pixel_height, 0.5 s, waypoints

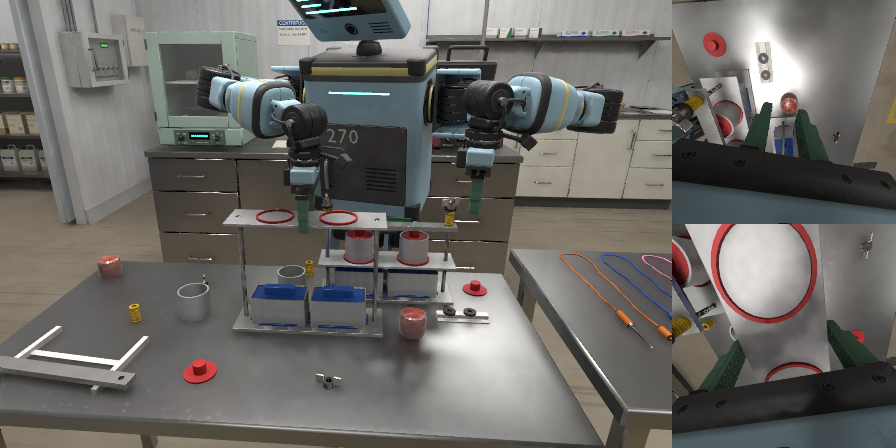R -64 325 899, 0 100 1, -7 1 -100, 94. L 285 281 858, -1 100 0, -35 0 -94, 29. Base. Camera 587, 0 35 94, 100 0 0

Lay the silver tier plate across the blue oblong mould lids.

R306222251500500500487 L474204306 B500500500
